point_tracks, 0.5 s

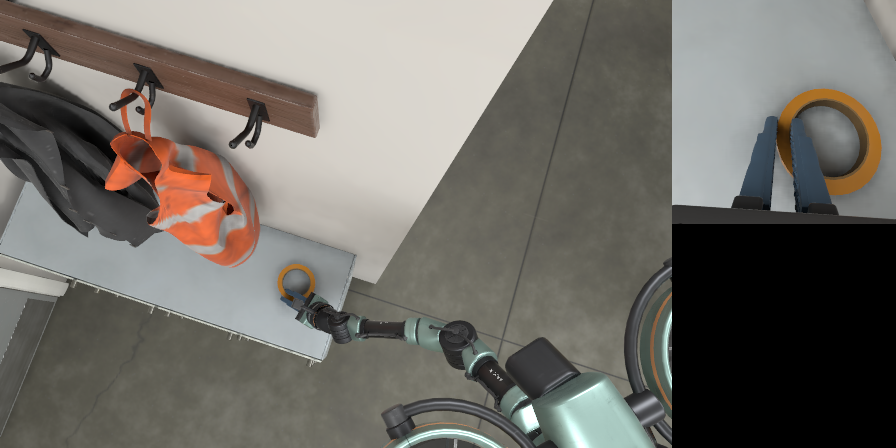R -132 196 1667, -60 -22 77, 52 -84 16, 13. Camera 1689, 0 -19 -98
0: (311.5, 309.8, 1.574)
1: (283.2, 300.5, 1.664)
2: (289.6, 290.1, 1.670)

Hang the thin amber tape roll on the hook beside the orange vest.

0: (310.8, 309.8, 1.551)
1: (283.5, 298.3, 1.642)
2: (287.5, 291.9, 1.646)
